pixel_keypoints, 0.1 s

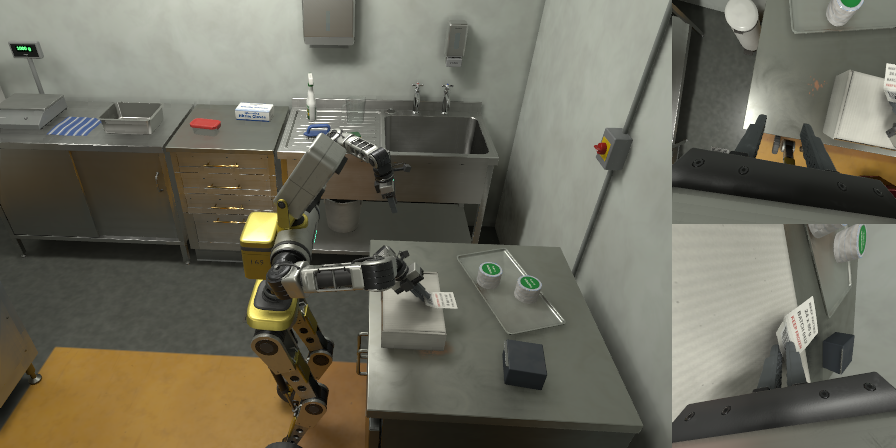R 300 246 1718, 68 66 32, 72 -53 -44, 8. L 217 -69 1888, 31 78 54, -8 59 -80, 48. Base. Camera 1308, 0 -81 -59

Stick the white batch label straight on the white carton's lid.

R564575501582612503591604501 L548431500557479500557464500 B500500500
